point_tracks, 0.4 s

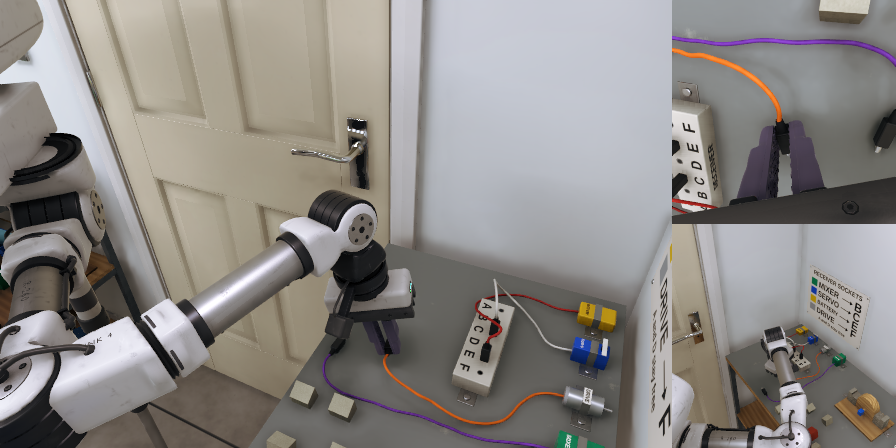R 74 172 707, 30 78 54, -94 14 31, 11. Base. Camera 608, -6 -81 -59
0: (364.5, 282.9, 0.642)
1: (397.3, 342.4, 0.702)
2: (376.3, 343.8, 0.712)
base: (0.000, 0.000, 0.000)

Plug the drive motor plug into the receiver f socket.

0: (367.8, 270.5, 0.653)
1: (405.6, 337.5, 0.694)
2: (392.3, 342.0, 0.698)
